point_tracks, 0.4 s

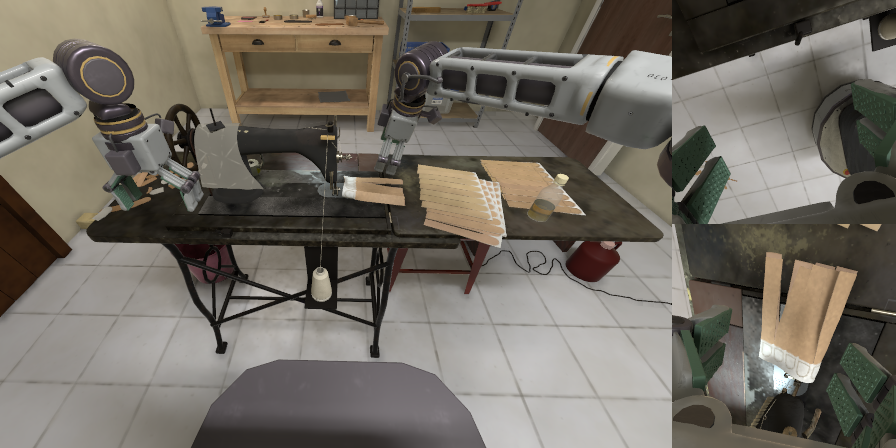R 133 -180 716, -10 45 89, -22 86 -46, 95. L -334 -41 544, 0 73 68, 100 2 -2, 112. Camera 1254, 0 -73 -68
0: (401.7, 115.7, 0.609)
1: (389.9, 136.5, 0.742)
2: (383.6, 170.0, 0.689)
10: (133.3, 144.9, 0.462)
11: (197.3, 202.3, 0.543)
12: (130.2, 201.3, 0.545)

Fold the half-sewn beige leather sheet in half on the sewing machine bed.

0: (411.6, 110.9, 0.554)
1: (389.6, 126.1, 0.688)
2: (387.4, 171.0, 0.637)
10: (133.5, 144.9, 0.461)
11: (197.4, 202.3, 0.542)
12: (130.2, 201.2, 0.544)
